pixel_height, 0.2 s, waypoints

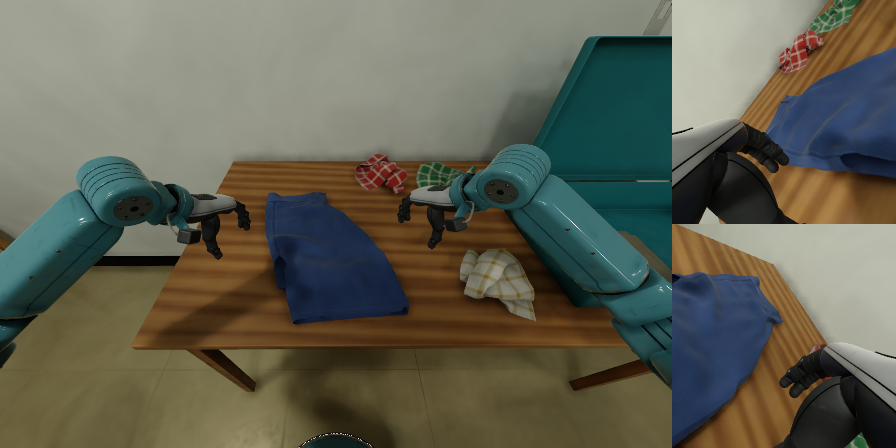R 180 385 356, 1 100 -1, -47 1 88, 74, tips 15 3 124, 21 92 126, 4 91 125. L -223 384 331, -1 100 -1, -36 -1 -93, 72, tips 15 -4 125, 21 -90 126, 4 -92 125. Base. Head 0 46. Camera 520, 0 72 70, 100 0 0

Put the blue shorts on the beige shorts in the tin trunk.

R394224125501503501497t500501500i500497500m500498500 L249233125501485500484t500493500i500505500m500503500
